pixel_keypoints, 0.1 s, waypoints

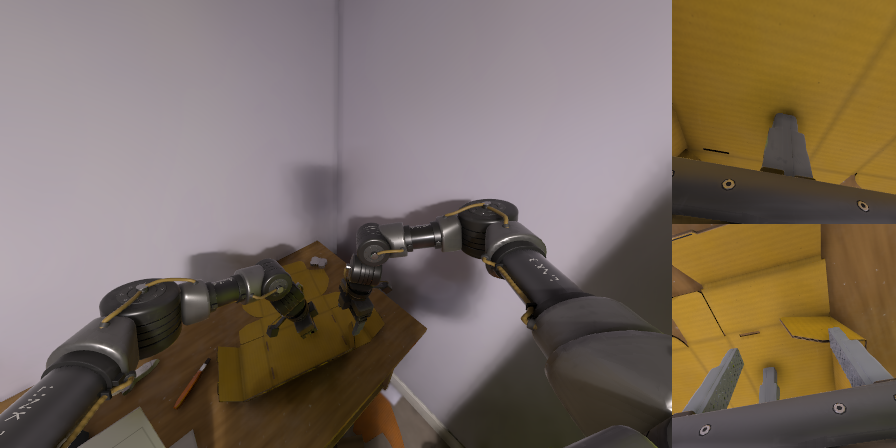R 39 281 679, -16 80 58, 41 58 -70, 86. L -75 337 723, 27 70 66, -41 -53 74, 0. Base. Camera 1548, 0 -82 -57

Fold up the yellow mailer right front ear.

R517596537502613529516652543 L463632511475652513478664503 B501500500
